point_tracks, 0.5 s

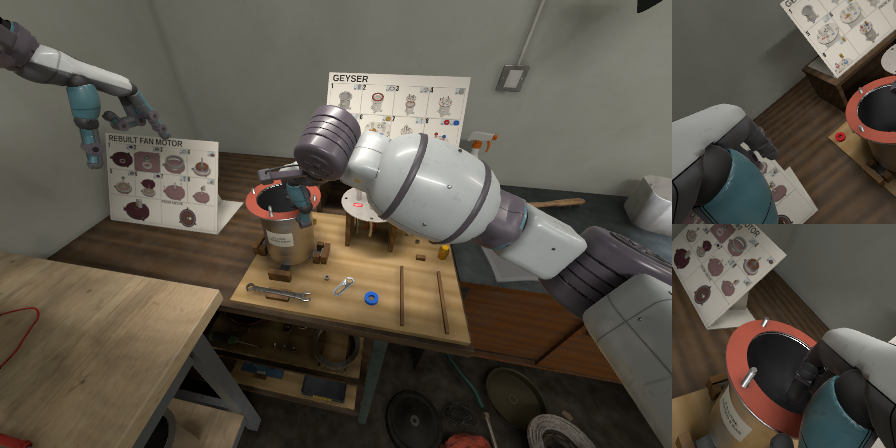R -90 -23 599, -5 74 67, -41 -63 66, 21, tips 25 29 134, 25 88 136, 9 54 93. L -402 -157 500, 0 76 65, -38 60 -71, 85, tips 22 14 152, 22 -129 153, 9 -54 93. Base. Head 11 40. Camera 578, 0 -77 -64
0: (294.0, 168.2, 0.519)
1: (299.5, 218.6, 0.586)
2: (294.2, 208.0, 0.613)
3: (0.025, 0.029, 0.134)
4: (0.025, 0.088, 0.136)
5: (0.009, 0.054, 0.093)
10: (93.6, 73.5, 0.423)
11: (103.8, 154.0, 0.463)
12: (154.7, 133.8, 0.537)
13: (0.022, 0.014, 0.152)
14: (0.022, -0.129, 0.153)
15: (0.009, -0.054, 0.093)
base: (0.000, 0.000, 0.000)
head: (0.189, 0.694)

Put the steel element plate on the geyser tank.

0: (292.0, 150.5, 0.494)
1: (298.1, 205.2, 0.561)
2: (292.6, 194.8, 0.588)
4: (0.025, 0.087, 0.136)
10: (93.6, 73.5, 0.422)
11: (103.7, 154.0, 0.462)
12: (154.7, 133.8, 0.537)
13: (0.021, 0.014, 0.152)
14: (0.022, -0.130, 0.153)
15: (0.009, -0.054, 0.094)
